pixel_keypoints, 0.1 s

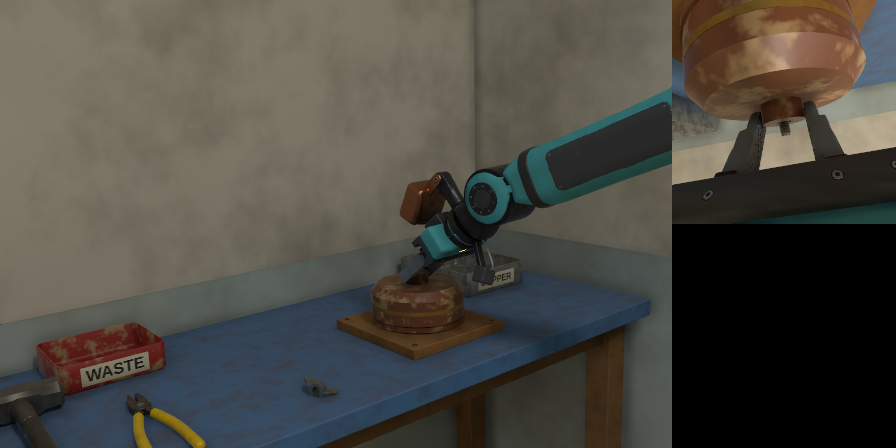R 137 80 1172, -46 55 70, -76 15 -63, 40. Base. Camera 405, -4 -98 -19

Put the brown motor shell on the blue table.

R623482494584540484576543505 B500500500
